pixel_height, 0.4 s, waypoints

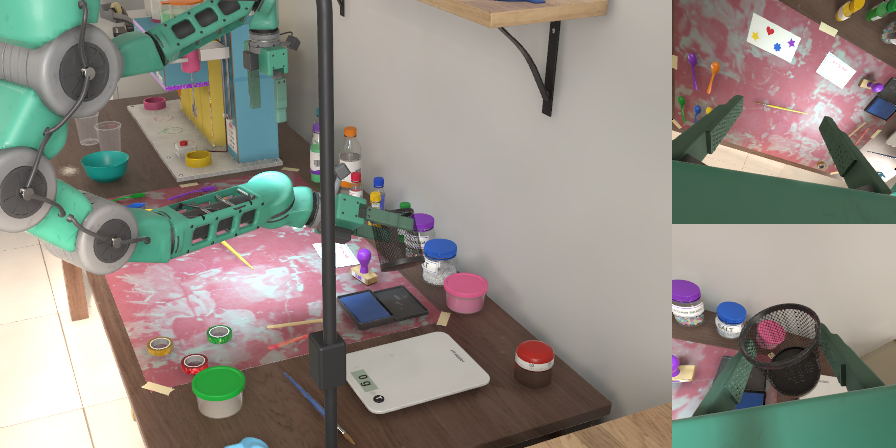R 104 687 1422, 92 35 20, 38 -60 -71, 78. L -150 573 1782, 0 100 0, 53 0 -85, 104. Base. Camera 864, 0 43 90, 100 1 0

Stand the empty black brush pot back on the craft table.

R461243170550517511491 L267108291 B500500500
